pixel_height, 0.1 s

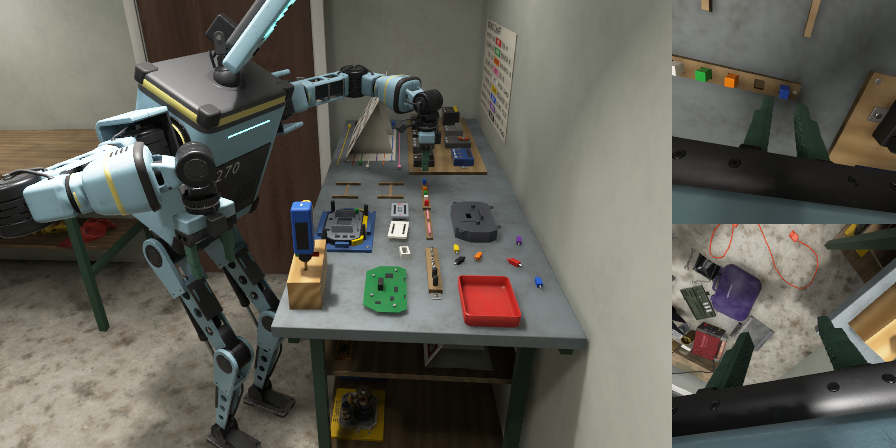R -266 506 863, 1 100 0, 64 0 76, 70. L 266 577 1563, -1 100 0, 12 0 99, 24. Base. Camera 650, -2 44 90, 100 4 0

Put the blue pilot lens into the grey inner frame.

R213262144 L424166068500500499500 B500500500
